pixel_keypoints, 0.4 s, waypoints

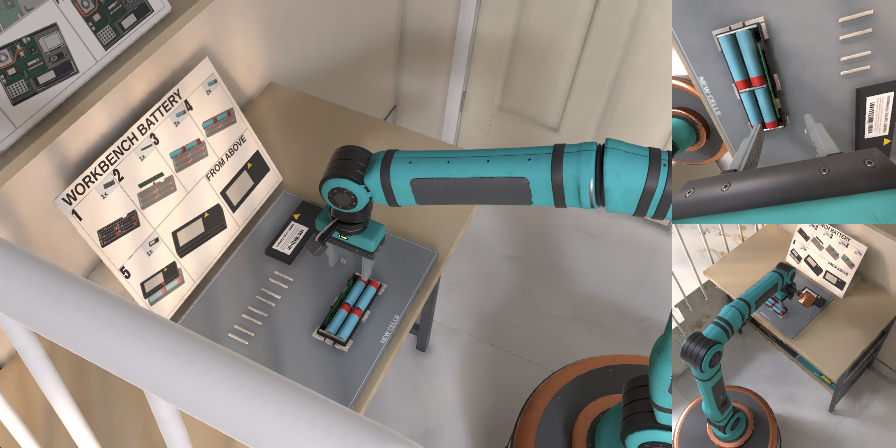R 25 75 1325, 1 65 76, -88 -35 31, 57. Camera 1940, 0 -65 -76

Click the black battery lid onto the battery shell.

R456423566480501560439476562
